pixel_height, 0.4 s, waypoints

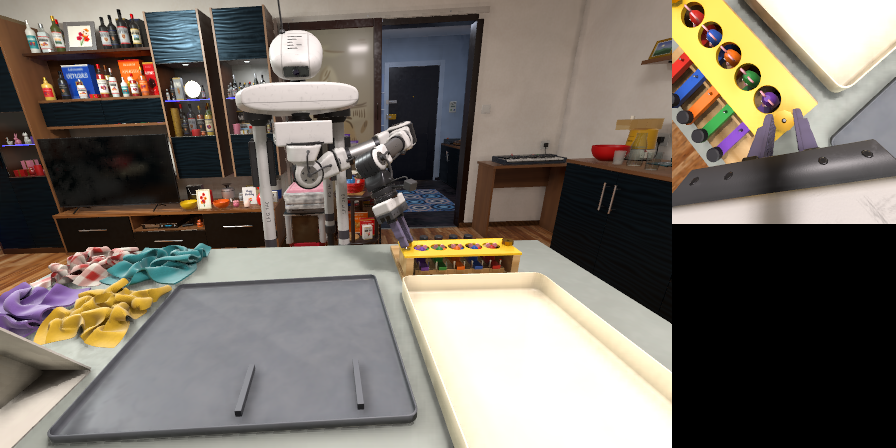R 174 311 747, 39 89 -24, -52 0 -86, 26. Base. Camera 411, -1 33 95, 100 4 0

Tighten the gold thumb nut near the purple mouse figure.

R405241096502500502515 B499500500
